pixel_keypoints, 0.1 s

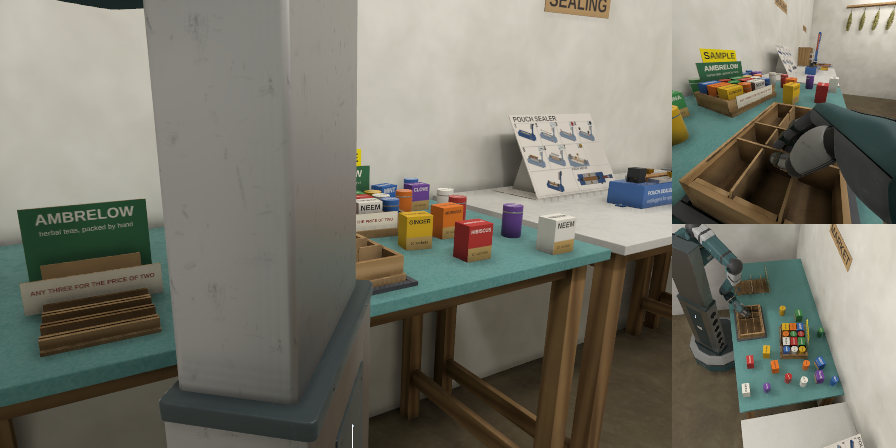R -83 57 856, -22 56 80, 87 -26 42, 3, tips 16 40 123, 22 58 125, 4 57 124. Base. Camera 322, 0 -97 -25

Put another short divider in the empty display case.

R462471495444534494458527497t500498500i500501500m500501500 B500500500
